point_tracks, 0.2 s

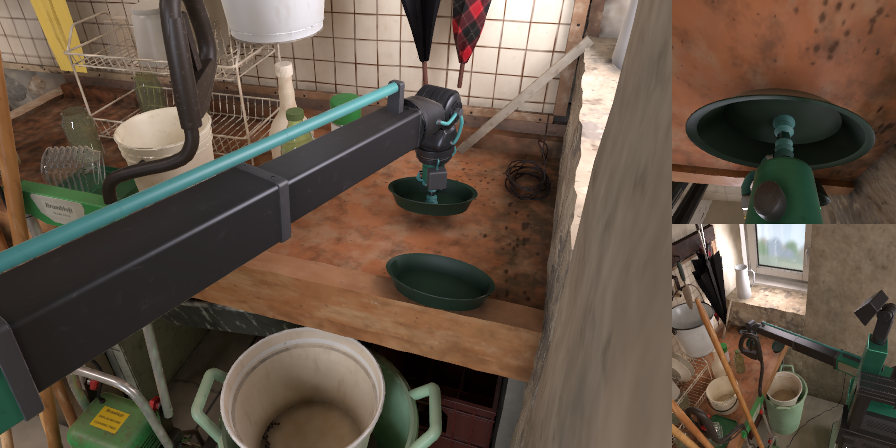R 180 -40 1016, 6 81 59, 100 -8 1, 0. Camera 1364, -6 -81 -59
0: (433.5, 145.1, 0.946)
1: (425.2, 202.2, 1.016)
2: (435.7, 201.3, 1.016)

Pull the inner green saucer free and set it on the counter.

0: (432.1, 148.0, 0.977)
1: (424.1, 203.1, 1.048)
2: (434.3, 202.2, 1.048)
